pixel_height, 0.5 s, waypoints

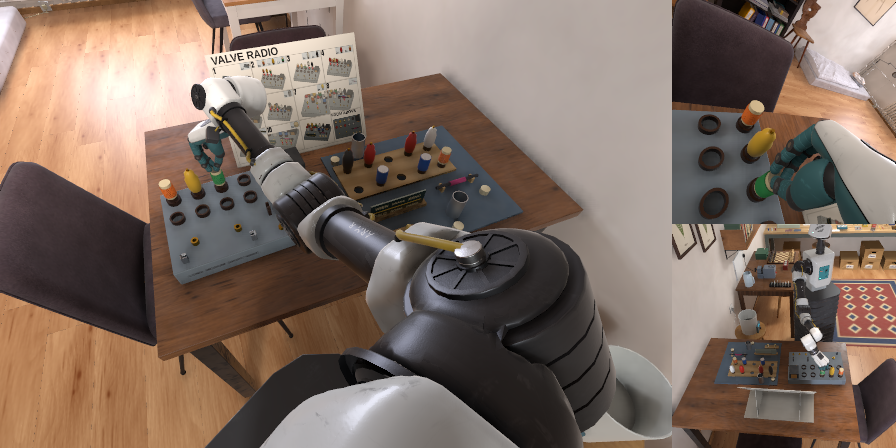R -288 567 590, -5 100 -5, -96 -4 27, 0, tips 16 39 124, 24 53 125, 6 51 125, -10 40 66, -21 39 60. Base. Head -49 53. Camera 699, 2 81 59, 100 -2 0

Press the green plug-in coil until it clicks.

R216172111498500498500t500515496i498491497m500494497r500500498l501500498 B500501500 E500500
